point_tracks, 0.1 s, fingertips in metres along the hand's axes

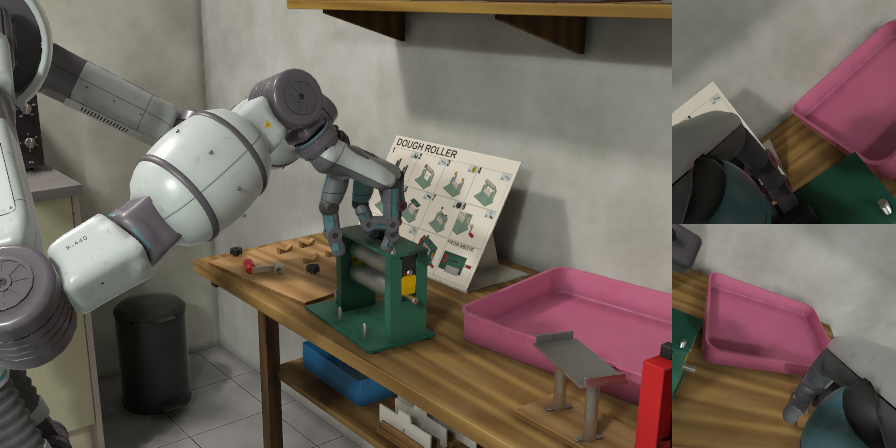R 42 28 1246, 2 96 29, 98 -7 19, 35, tips 21 20 153, 22 96 155, 9 54 92. L 83 4 1516, 10 93 35, -87 25 -43, 10, tips 22 -42 153, 30 -72 154, 6 -73 155. Camera 1433, -1 -96 -28
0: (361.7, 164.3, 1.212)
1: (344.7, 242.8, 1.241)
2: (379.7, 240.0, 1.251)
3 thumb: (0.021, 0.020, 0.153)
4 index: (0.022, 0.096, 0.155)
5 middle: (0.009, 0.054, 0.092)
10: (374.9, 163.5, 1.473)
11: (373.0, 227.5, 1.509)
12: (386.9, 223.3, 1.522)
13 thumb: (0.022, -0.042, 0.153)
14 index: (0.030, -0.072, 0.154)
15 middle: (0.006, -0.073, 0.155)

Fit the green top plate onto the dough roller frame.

0: (361.6, 164.1, 1.212)
1: (344.7, 242.6, 1.241)
2: (379.5, 239.8, 1.251)
10: (374.3, 162.9, 1.473)
11: (374.9, 226.3, 1.511)
12: (384.0, 223.5, 1.520)
13 thumb: (0.023, -0.042, 0.153)
14 index: (0.030, -0.071, 0.154)
15 middle: (0.006, -0.072, 0.155)
